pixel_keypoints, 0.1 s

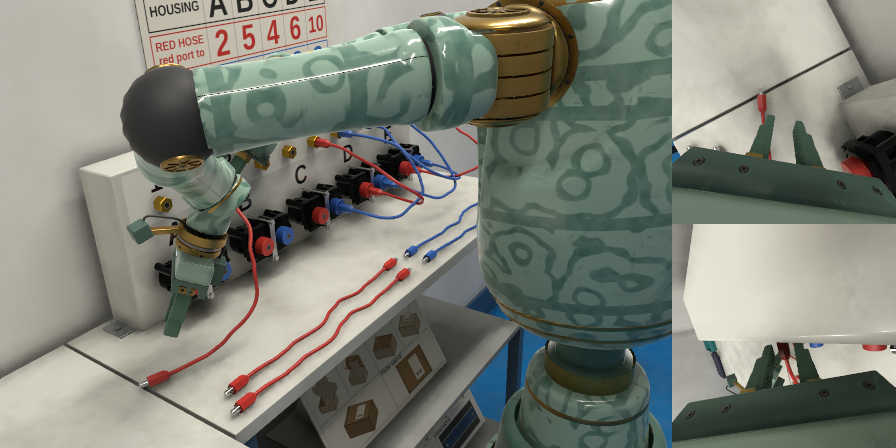R -202 -64 1052, -52 85 -6, 49 36 80, 27. L -236 141 925, -35 89 29, -21 -38 90, 27. Base. Camera 554, -6 -92 -40

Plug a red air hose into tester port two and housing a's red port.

R415349500 L358551496329651485333675486 B500500500
